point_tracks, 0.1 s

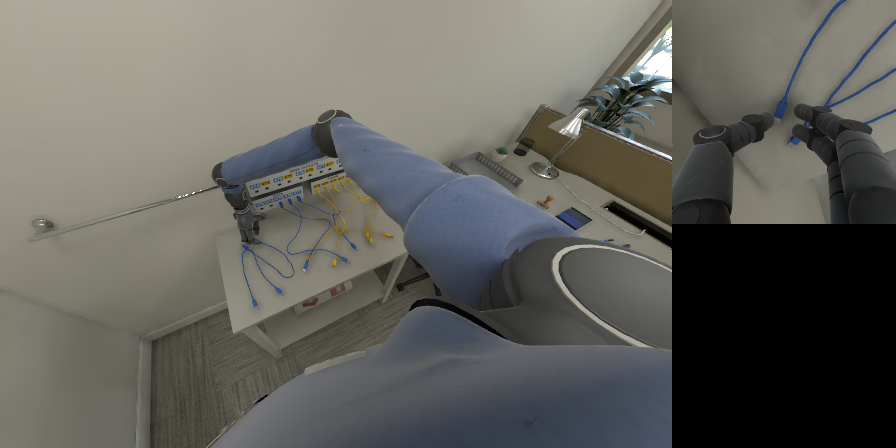R -382 56 1055, 0 63 77, -7 77 -63, 24, tips 0 -24 177, 15 22 178, -15 22 178. Base. Head -27 51. Camera 921, 0 -63 -78
0: (246.3, 218.4, 0.962)
1: (255.3, 231.3, 1.069)
2: (252.6, 238.7, 1.041)
3: (0.000, -0.024, 0.177)
4: (0.015, 0.022, 0.178)
5: (-0.015, 0.022, 0.178)
base: (0.000, 0.000, 0.000)
head: (-0.470, 0.889)

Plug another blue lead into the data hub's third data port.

0: (245.2, 218.0, 0.966)
1: (254.6, 230.7, 1.073)
2: (251.4, 238.1, 1.046)
